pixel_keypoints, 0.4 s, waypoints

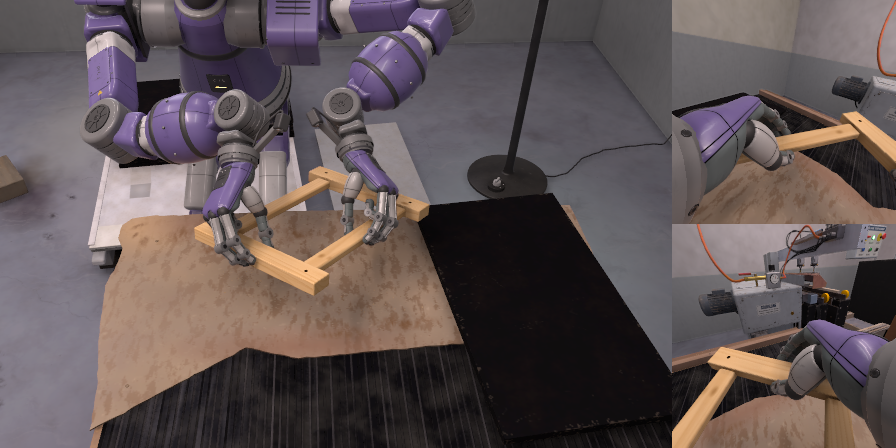R -122 41 994, 42 90 15, -60 40 -69, 30, tips 15 22 125, 24 67 125, 7 68 125, -11 43 55. L 34 14 1065, -29 95 -4, -82 -23 52, 24, tips 15 -34 123, 24 -72 125, 6 -72 124, -10 -40 64. Camera 839, 0 -76 -65

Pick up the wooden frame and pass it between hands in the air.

R384433500430528502406552499t500497500i500502500m501502500r500500500 L542407500513508496527514503t503473489i498517496m500512496r500500495
